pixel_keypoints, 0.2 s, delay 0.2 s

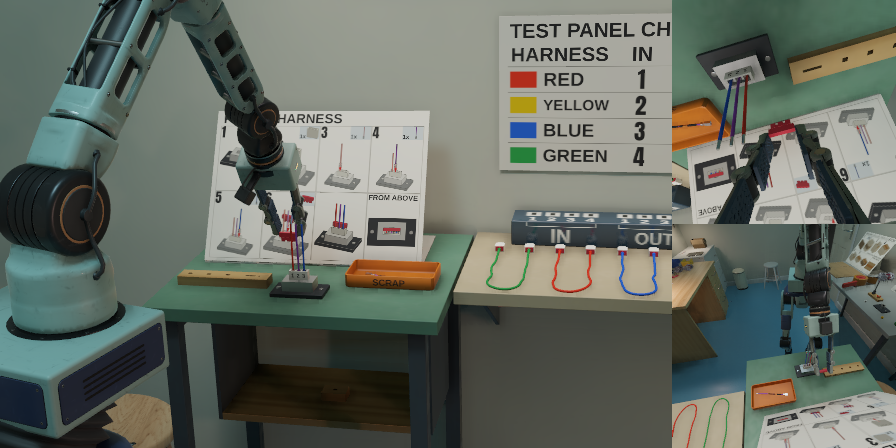R -86 -1 2002, 17 63 76, -97 -3 25, 33. Base. Camera 699, -5 -95 -30

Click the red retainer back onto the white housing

R453434492477501493456500491 B500500500
